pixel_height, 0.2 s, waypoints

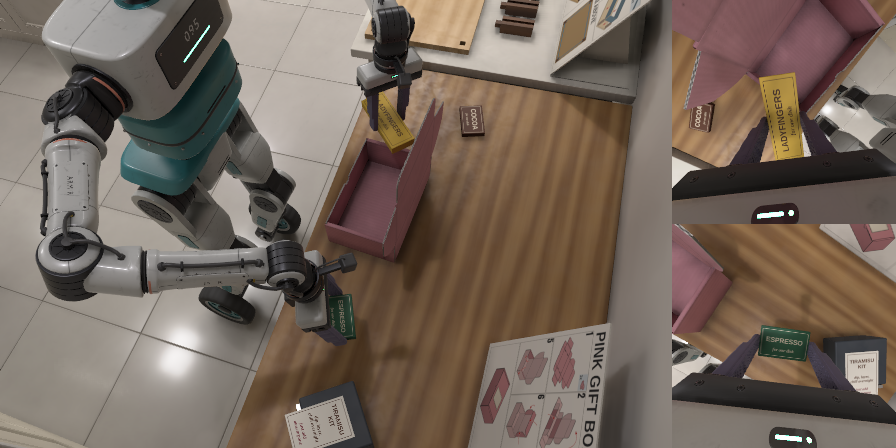R -103 1009 358, 21 98 2, 8 0 -100, 88. L 15 984 813, -5 100 -4, -91 -6 -41, 57. Base. Camera 1133, -9 87 48, 99 10 0

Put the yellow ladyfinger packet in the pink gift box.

R336315124500500500495 L381133144500527500492 B500500500
